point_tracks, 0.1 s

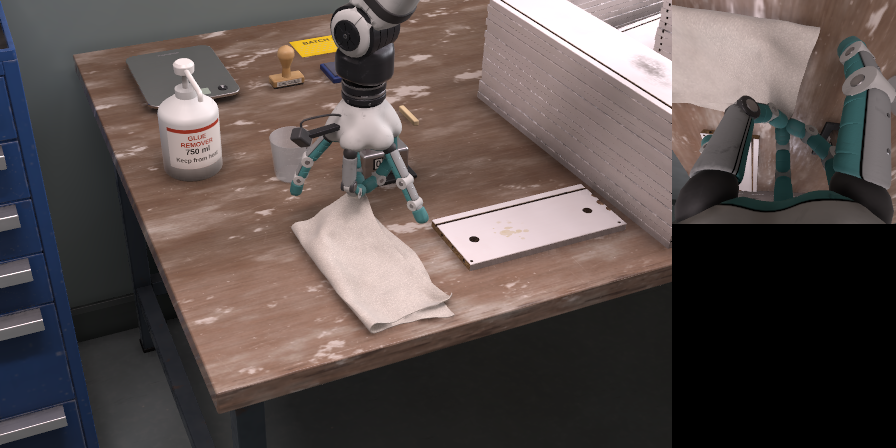R 37 -47 1331, 0 81 58, 38 -53 75, 0, tips 0 -7 134, 89 -29 145, 6 7 134, -5 4 134, -100 -33 140. Camera 797, 0 -82 -58
0: (362.3, 116.1, 1.261)
1: (358.1, 193.6, 1.323)
2: (363.1, 186.5, 1.338)
3: (0.000, -0.007, 0.134)
4: (0.089, -0.029, 0.145)
5: (0.006, 0.007, 0.134)
6: (-0.005, 0.004, 0.134)
7: (-0.100, -0.033, 0.140)

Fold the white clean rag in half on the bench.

0: (369.4, 127.5, 1.280)
1: (364.9, 203.4, 1.342)
2: (369.8, 196.3, 1.357)
3: (0.000, 0.000, 0.129)
5: (0.001, 0.001, 0.129)
6: (0.000, 0.000, 0.130)
7: (-0.100, -0.032, 0.140)
